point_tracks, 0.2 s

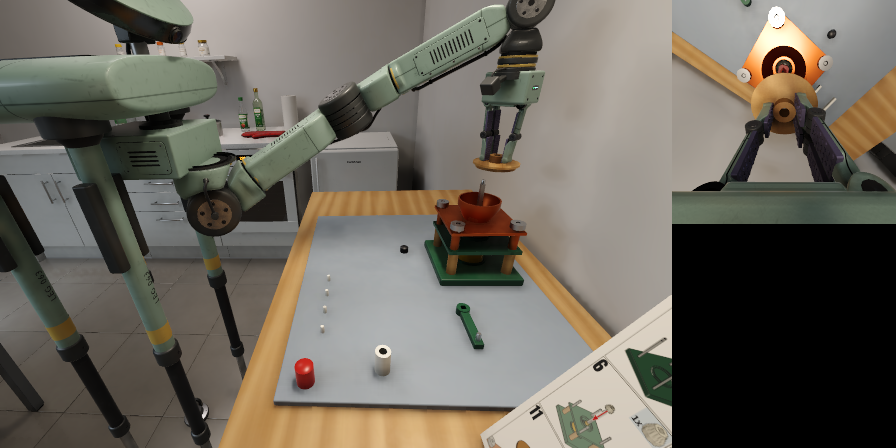R 331 -146 622, 3 90 44, -55 -35 76, 26. Base. Camera 429, -4 -89 -45
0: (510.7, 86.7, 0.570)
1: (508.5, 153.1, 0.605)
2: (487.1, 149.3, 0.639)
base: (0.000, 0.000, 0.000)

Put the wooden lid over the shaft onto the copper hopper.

0: (513.4, 92.2, 0.577)
1: (509.2, 156.9, 0.617)
2: (492.3, 153.7, 0.644)
